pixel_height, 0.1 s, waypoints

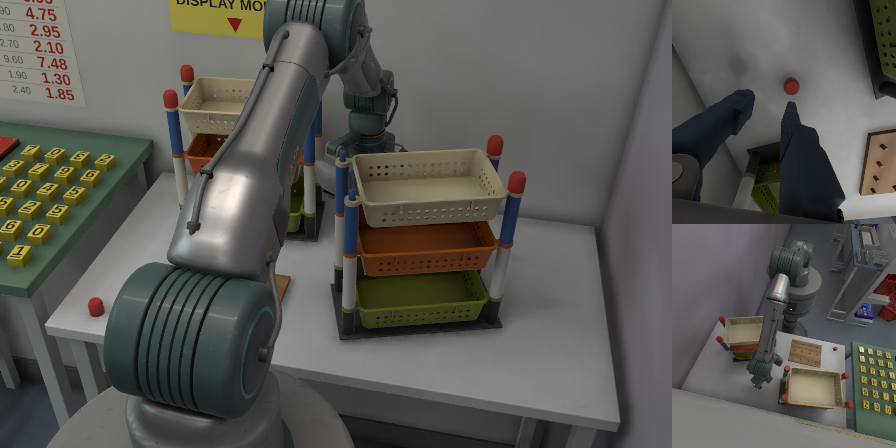R 63 781 1121, 0 100 0, -64 0 -77, 37. Base. Camera 849, 1 59 81, 100 -1 0

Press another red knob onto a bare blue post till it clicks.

R365215070500527500500 B500500500
